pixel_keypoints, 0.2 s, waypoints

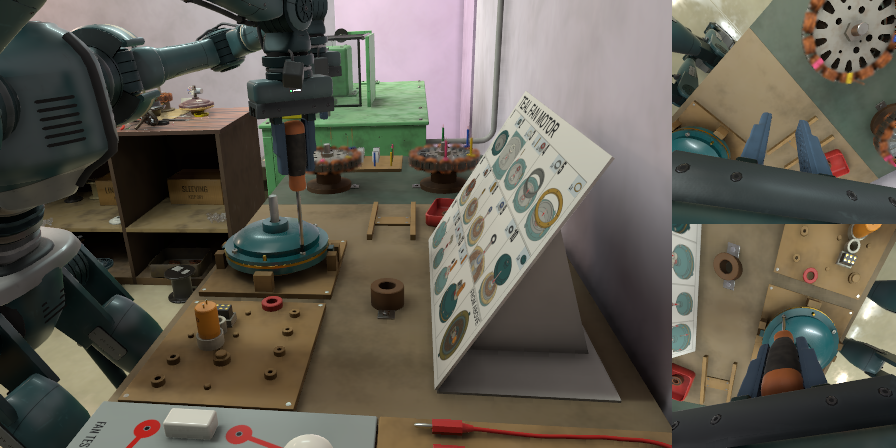R -58 -87 783, 5 93 35, -93 17 -33, 29. L -44 -225 1108, 5 93 36, 89 -21 41, 30. Base. Camera 386, -5 -93 -36

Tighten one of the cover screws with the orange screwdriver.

R453279499465405494453407504 L474245500489333500467338500 B500500500
